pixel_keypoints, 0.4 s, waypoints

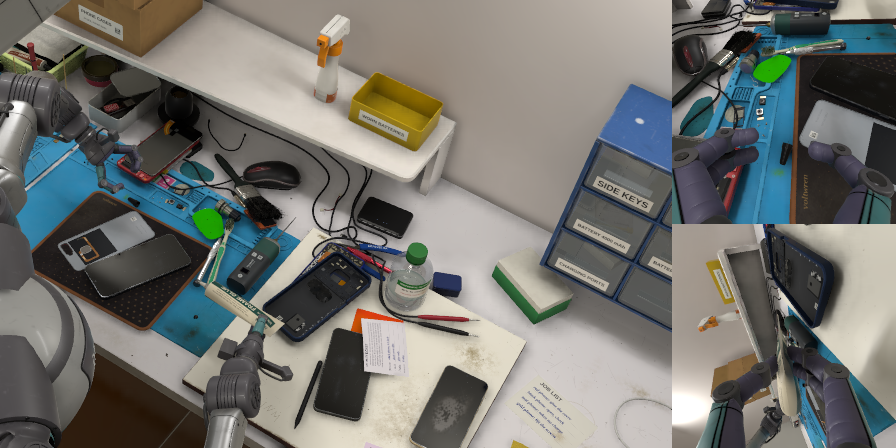R -114 151 1474, 15 -49 86, -32 80 51, 4, tips 0 -8 95, 8 6 96, -8 9 97. L -353 -75 1677, 64 68 35, -46 71 -54, 33, tips 0 22 84, 8 -22 85, -8 -22 85. Camera 1295, 13 -66 -74

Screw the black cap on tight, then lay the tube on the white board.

R406721500427640501422654499t500527478i500478485m500476485 L250372508292460509308432507t500498499i500501500m500501500
